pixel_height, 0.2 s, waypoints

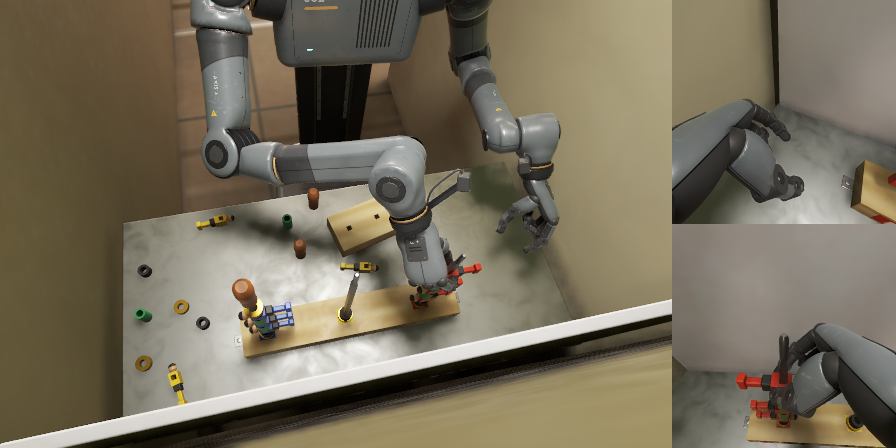R 226 682 215, 55 83 7, -6 12 -99, 6, tips 18 30 123, 25 59 125, 6 45 63, -14 43 56. L 421 798 334, -39 82 -42, -83 -12 54, 32, tips 17 -13 123, 27 -80 125, 6 -44 75, -13 -40 66. Camera 949, 4 91 41, 100 -4 0

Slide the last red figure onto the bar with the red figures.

R443275243500500500494t502515496i499485494m500500500r500500500 L515236151500500500499t500500500i500500500m500500500r500500499
